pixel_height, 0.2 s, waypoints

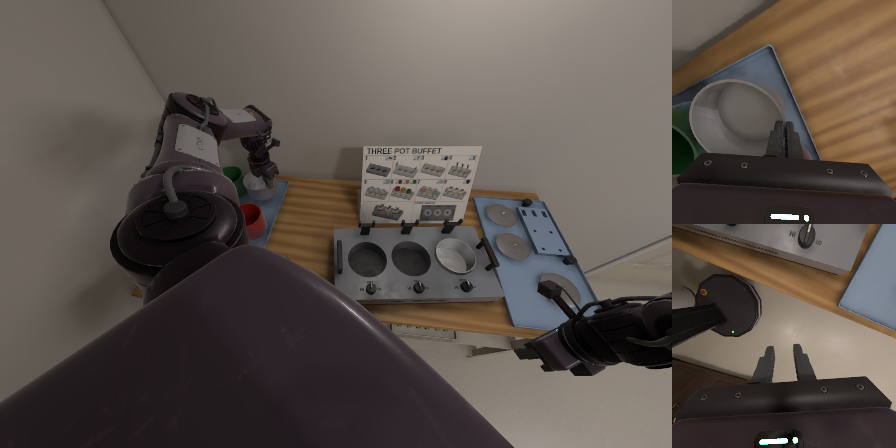R 409 544 51, 0 100 0, 94 0 35, 26. L -268 650 642, 1 100 0, 79 0 -62, 4. Base. Head 47 55. Camera 761, 0 82 57, 100 0 0

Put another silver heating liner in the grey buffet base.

R528349217500500500500 L268182120500500500496 B500500500
